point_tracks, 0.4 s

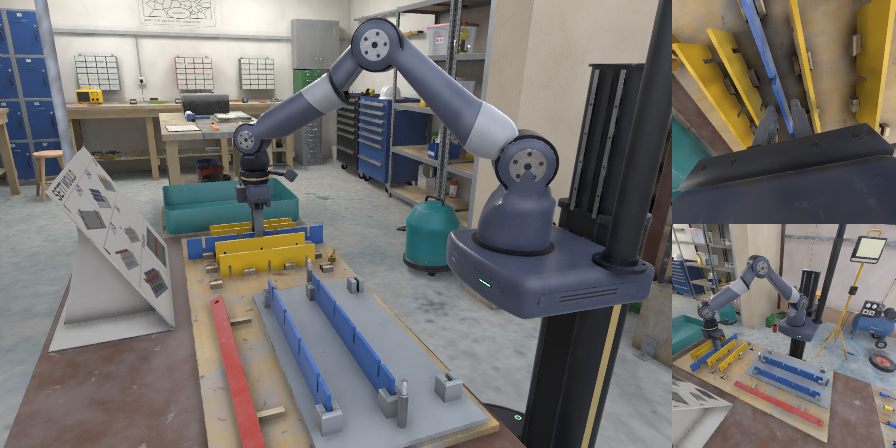R -189 17 1092, -1 95 32, 34 30 -89, 22. Base. Camera 434, 1 -95 -32
0: (254.3, 181.4, 1.053)
1: (255.1, 227.3, 1.110)
2: (258.4, 232.8, 1.073)
base: (0.000, 0.000, 0.000)

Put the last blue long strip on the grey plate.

0: (254.6, 186.4, 1.057)
1: (255.4, 231.8, 1.114)
2: (258.7, 237.6, 1.077)
